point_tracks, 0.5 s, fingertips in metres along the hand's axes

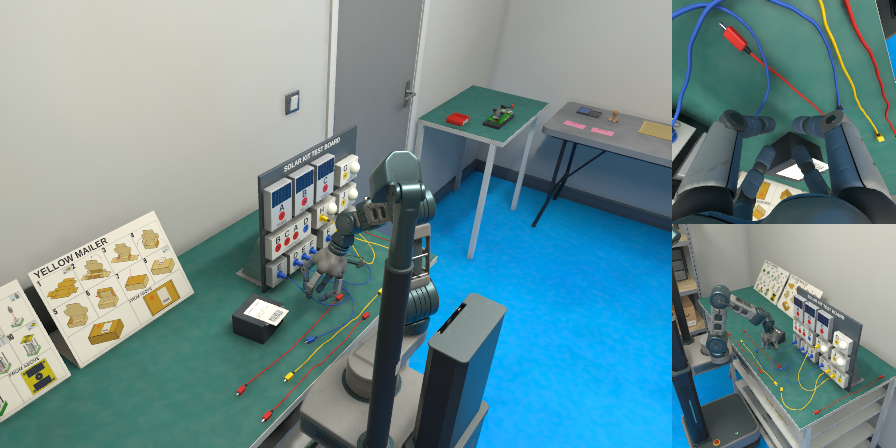R -65 209 1756, -42 81 41, -46 20 -86, 39, tips 0 -28 158, 28 0 158, 0 30 158, -31 0 158. Base. Camera 1214, 4 -84 -53
0: (330.1, 259.8, 1.707)
1: (318.8, 287.2, 1.782)
2: (309.3, 293.0, 1.731)
3 thumb: (0.000, -0.028, 0.158)
4 index: (0.028, 0.000, 0.158)
5 middle: (0.000, 0.030, 0.158)
6 ring: (-0.031, 0.000, 0.158)
base: (0.000, 0.000, 0.000)

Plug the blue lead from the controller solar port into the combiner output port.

0: (321.1, 270.9, 1.639)
1: (318.5, 298.3, 1.723)
2: (312.3, 309.3, 1.671)
3 thumb: (0.000, -0.029, 0.157)
4 index: (0.029, 0.000, 0.158)
6 ring: (-0.030, 0.000, 0.158)
